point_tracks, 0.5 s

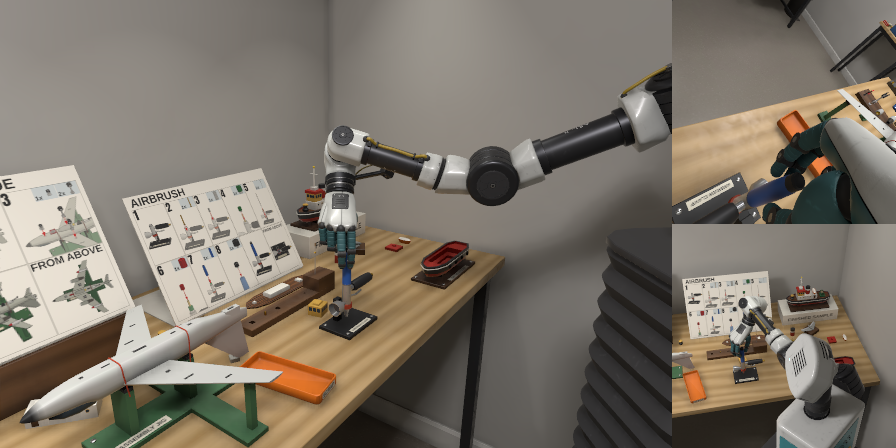R 21 73 1013, 0 95 31, -4 31 -95, 23, tips 15 28 124, 24 66 125, 7 66 126, -10 41 63, -22 40 56. Base. Camera 538, 0 -95 -31
0: (345.7, 202.5, 0.976)
1: (345.3, 254.1, 1.034)
2: (344.9, 261.9, 0.993)
3: (0.015, 0.028, 0.124)
4: (0.024, 0.066, 0.125)
5: (0.007, 0.066, 0.126)
6: (-0.010, 0.041, 0.063)
7: (-0.022, 0.040, 0.056)
base: (0.000, 0.000, 0.000)

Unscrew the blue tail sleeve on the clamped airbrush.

0: (346.0, 202.9, 0.976)
1: (351.9, 255.3, 1.029)
2: (339.4, 261.4, 0.997)
3: (0.014, 0.028, 0.124)
5: (0.007, 0.067, 0.126)
6: (-0.010, 0.041, 0.066)
7: (-0.021, 0.040, 0.059)
